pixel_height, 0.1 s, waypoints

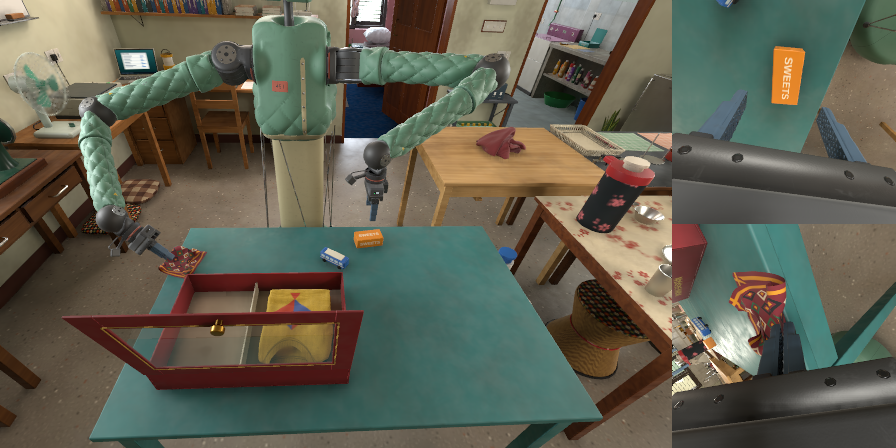R -552 794 774, 71 69 -12, -68 72 13, 2. L 141 652 886, 0 100 0, -5 0 100, 80. Base. Camera 813, 2 63 78, 100 -3 0

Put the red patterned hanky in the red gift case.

R162247057500499501498 L370209161500500500500 B500500500
